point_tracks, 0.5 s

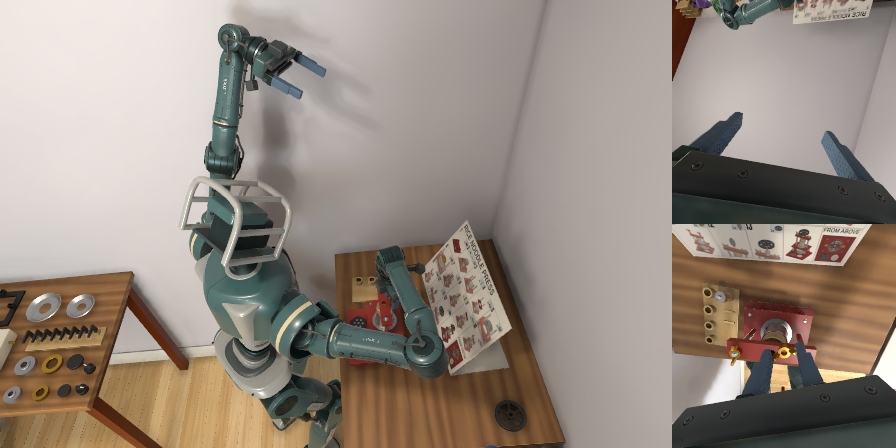R 172 231 1374, 11 66 74, 38 66 -65, 32. L -62 -333 1052, 86 51 -6, 42 -63 65, 110. Base. Camera 2212, -10 -67 -73
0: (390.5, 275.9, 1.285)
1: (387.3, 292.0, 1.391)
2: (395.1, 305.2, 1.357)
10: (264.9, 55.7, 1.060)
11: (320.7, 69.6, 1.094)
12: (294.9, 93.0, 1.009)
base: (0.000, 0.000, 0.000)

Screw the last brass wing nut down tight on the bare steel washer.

0: (382.6, 286.8, 1.254)
1: (381.8, 307.2, 1.348)
2: (385.7, 312.0, 1.336)
10: (264.8, 55.8, 1.059)
11: (320.6, 69.7, 1.094)
12: (294.8, 93.2, 1.009)
